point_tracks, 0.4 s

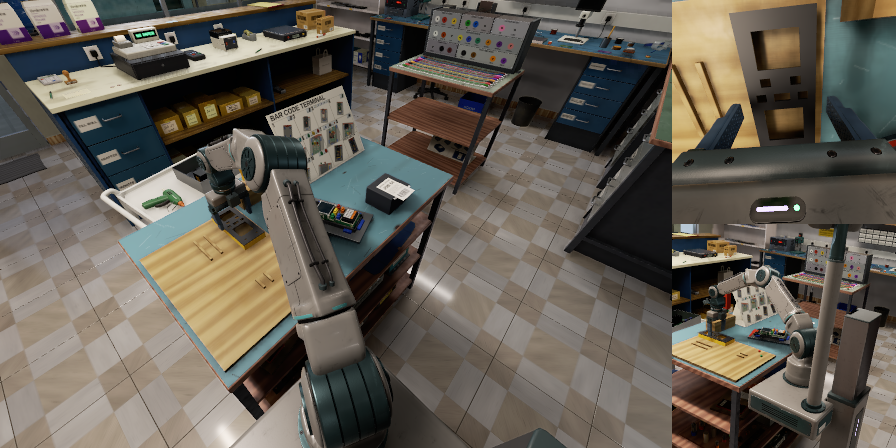R -328 -20 929, 1 71 71, 68 -52 52, 94. Base. Camera 704, 0 -71 -70
0: (223.9, 187.5, 0.844)
1: (218.6, 226.0, 0.900)
2: (248.9, 208.0, 0.959)
base: (0.000, 0.000, 0.000)

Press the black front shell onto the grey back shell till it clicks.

0: (226.4, 195.4, 0.864)
1: (221.0, 232.7, 0.919)
2: (250.5, 214.6, 0.978)
